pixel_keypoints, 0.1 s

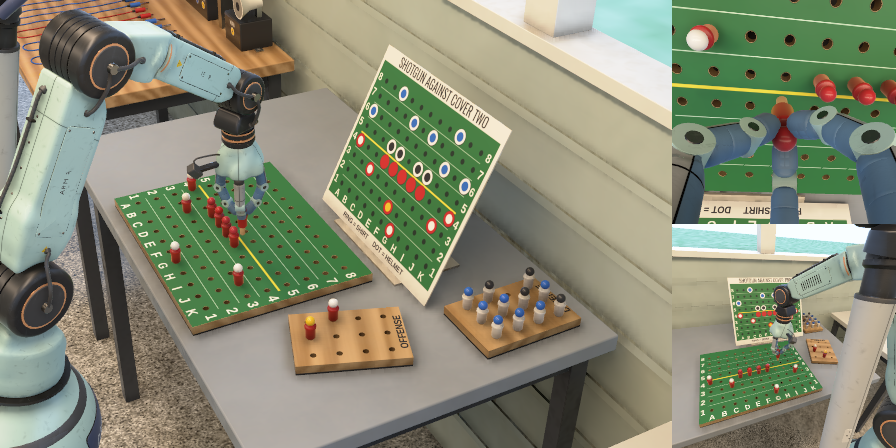R -176 -26 1798, -2 81 58, -5 -58 81, 9, tips 0 -11 145, 11 5 145, -11 7 145. Base. Camera 1092, 1 -84 -55

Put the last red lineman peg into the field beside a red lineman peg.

R402395503403485500404467505t500523485i469490478m529479475
